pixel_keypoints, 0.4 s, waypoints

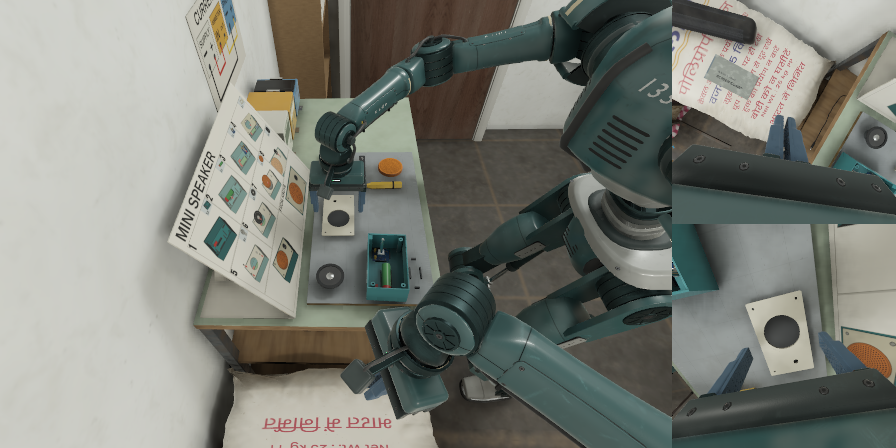R 5 -42 824, 3 62 78, -100 -1 5, 92. L 50 222 483, -31 66 69, -27 -75 60, 4. Base. Camera 1489, -3 -62 -78

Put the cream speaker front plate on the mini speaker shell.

R500425521523480519479480518 L574687500531725503538758497 B499500500
